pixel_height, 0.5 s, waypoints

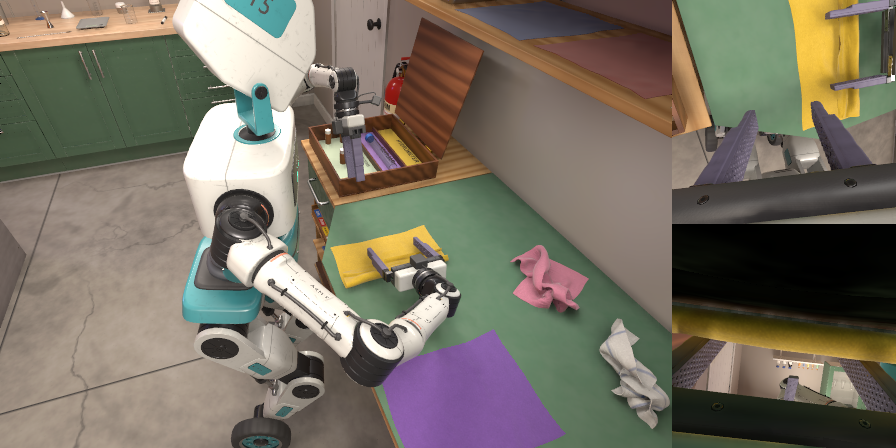R 152 786 800, -31 26 91, -95 -1 -32, 128. L 49 653 962, 13 91 -40, 28 -42 -86, 64. Base. Camera 812, -1 66 75, 100 1 0

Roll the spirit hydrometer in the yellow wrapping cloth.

R399250044501500499500 L355174159 B500500500
